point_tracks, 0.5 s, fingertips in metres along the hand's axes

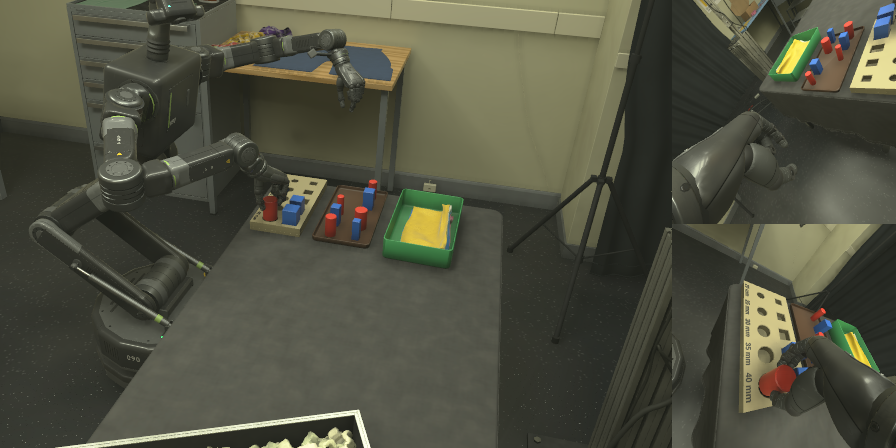R -181 -58 1762, -4 86 51, 71 -33 62, 34, tips 15 21 124, 24 70 125, 6 70 125, -10 43 56, -22 42 50. L 37 -392 2129, -4 86 51, -64 -41 65, 16, tips 15 -25 124, 16 -68 126, 6 -44 74, -10 -40 66, -21 -39 60. Base. Camera 932, 4 -86 -51
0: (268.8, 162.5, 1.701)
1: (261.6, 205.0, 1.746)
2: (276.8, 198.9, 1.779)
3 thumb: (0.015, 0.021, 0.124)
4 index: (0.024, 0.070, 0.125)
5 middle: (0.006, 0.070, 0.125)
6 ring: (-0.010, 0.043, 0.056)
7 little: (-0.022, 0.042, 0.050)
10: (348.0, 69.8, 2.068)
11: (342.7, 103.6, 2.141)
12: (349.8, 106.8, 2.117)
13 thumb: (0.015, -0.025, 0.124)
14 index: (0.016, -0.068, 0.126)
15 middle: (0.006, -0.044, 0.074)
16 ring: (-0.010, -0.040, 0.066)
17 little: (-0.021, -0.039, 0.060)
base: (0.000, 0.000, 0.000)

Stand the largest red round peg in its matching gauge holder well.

0: (268.7, 166.9, 1.707)
1: (263.6, 208.3, 1.756)
2: (274.7, 203.8, 1.781)
3 thumb: (0.016, 0.035, 0.121)
4 index: (0.023, 0.064, 0.123)
5 middle: (0.006, 0.063, 0.123)
10: (347.9, 69.8, 2.068)
11: (342.7, 103.6, 2.141)
12: (349.8, 106.8, 2.117)
14 index: (0.015, -0.069, 0.125)
17 little: (-0.022, -0.039, 0.059)
